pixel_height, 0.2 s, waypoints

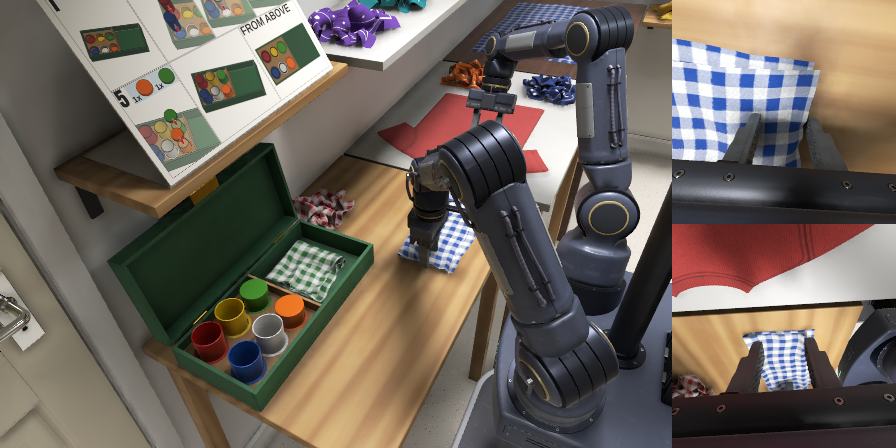R 322 683 1130, -22 90 -38, 87 0 -49, 41. L 146 785 826, 2 100 4, -49 4 -87, 46. Base. Camera 802, -5 64 77, 100 8 0

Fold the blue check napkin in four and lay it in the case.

R482139119 L428255012 B500500500
